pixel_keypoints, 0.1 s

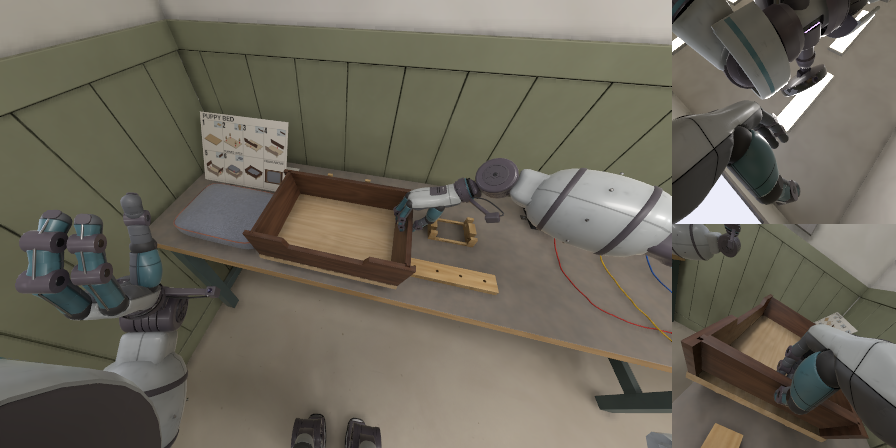R 217 4 684, -23 61 76, -94 -35 -1, 9, tips 21 40 153, 34 70 154, 12 70 154. L -264 -7 259, 14 -94 -30, -22 -33 92, 69, tips 21 -13 153, 34 -103 154, 9 -103 154. Base. Head 5 50. Camera 1526, 0 -64 -77

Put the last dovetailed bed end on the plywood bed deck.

R590463507572504506565501506t509538484i496482492m496483492 L287618498295475492241509507t500499500i500500500m500500500 B500500500 E500500
